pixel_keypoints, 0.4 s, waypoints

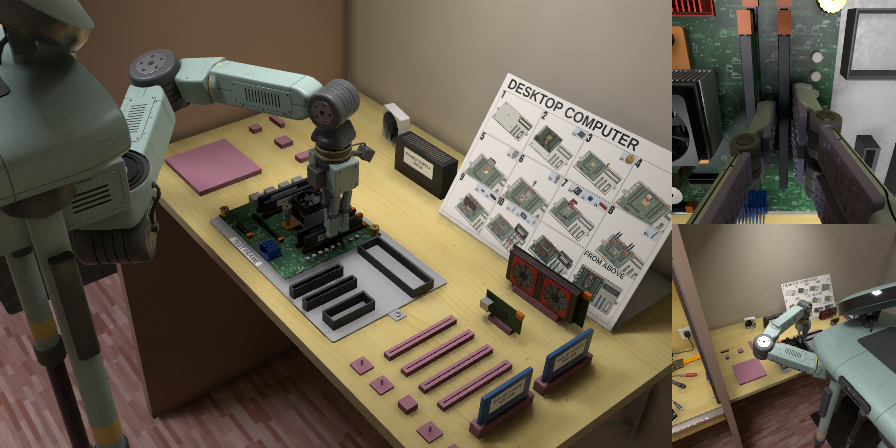R -4 -2 1439, 0 80 60, 59 48 -65, 11. Base. Camera 1761, 0 -80 -60

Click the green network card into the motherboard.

R524404462518481467527499461 B500500500
